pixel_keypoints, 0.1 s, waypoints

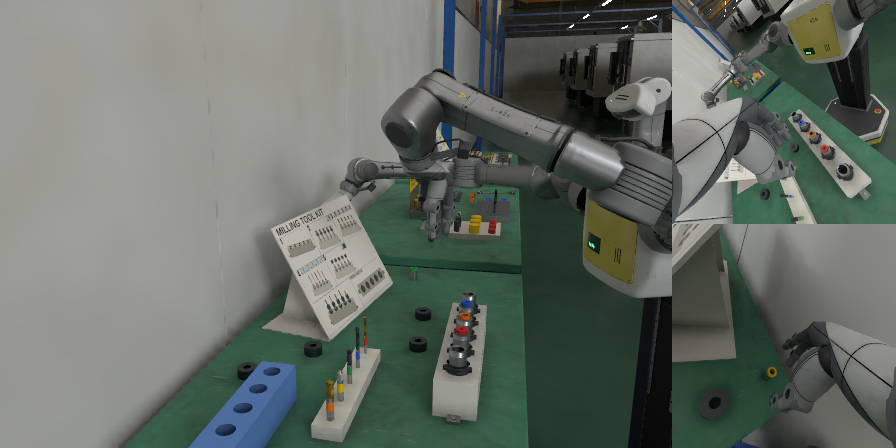R -5 39 1907, 3 97 25, -91 13 -40, 65, tips 13 16 134, 26 112 135, 7 82 135, -10 43 71. L 183 10 1071, 2 97 25, -43 24 -87, 32, tips 15 -27 134, 26 -75 136, 7 -75 135, -11 -43 71. Base. Camera 627, -2 -97 -25

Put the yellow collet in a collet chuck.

R487482500498533502478538499t501506500i500500500m500494500r500500499 L601409499595513498603501502t500500500i500499500m500500500r500500499 B500499500
